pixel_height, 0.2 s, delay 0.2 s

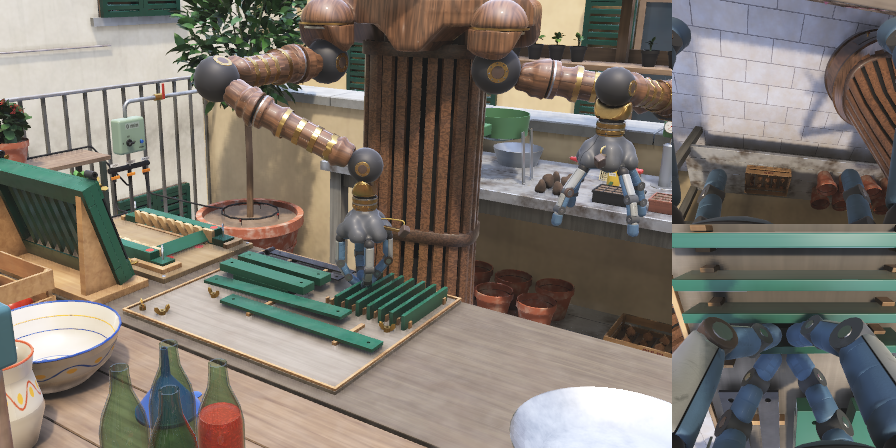R 73 681 1671, 0 100 -1, -99 0 -16, 15, tips 0 -17 179, 17 0 178, -1 18 179, -18 1 178. L 592 485 1583, 0 100 0, -95 0 -31, 195, tips 0 110 179, 110 0 179, 0 -110 179, -110 0 179. Base. Camera 728, 0 31 95, 100 -1 0

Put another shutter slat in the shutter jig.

R362273061500500500485t500506497i492502496m501491496r509498496 B500500500
